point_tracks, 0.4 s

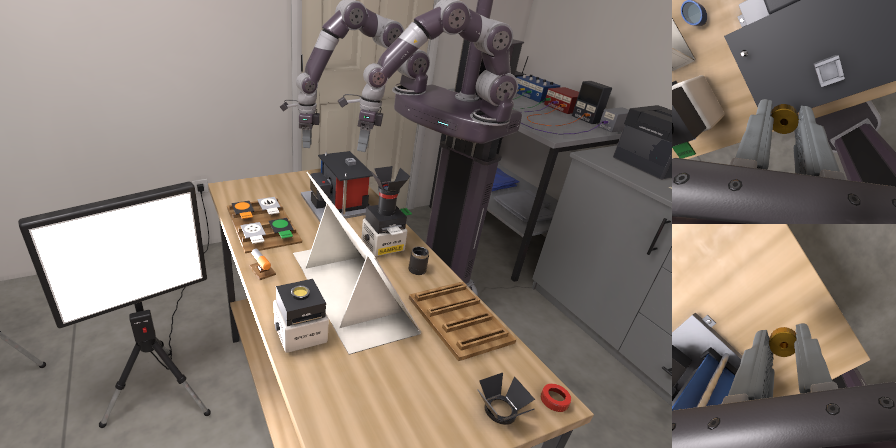R -109 -307 1751, -3 85 53, 7 -52 85, 24. L 86 -253 1501, -15 87 46, 17 -44 88, 24. Base. Camera 810, 4 -85 -53
0: (306.1, 111.1, 1.688)
1: (305.4, 144.2, 1.732)
2: (306.9, 139.8, 1.770)
10: (368.3, 108.7, 1.446)
11: (362.4, 143.2, 1.521)
12: (360.7, 147.2, 1.482)
base: (0.000, 0.000, 0.000)

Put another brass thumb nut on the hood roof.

0: (306.0, 111.2, 1.687)
1: (305.8, 143.1, 1.742)
2: (306.4, 141.1, 1.759)
10: (368.3, 108.9, 1.445)
11: (361.9, 144.4, 1.510)
12: (361.1, 146.3, 1.492)
base: (0.053, 0.087, -0.159)
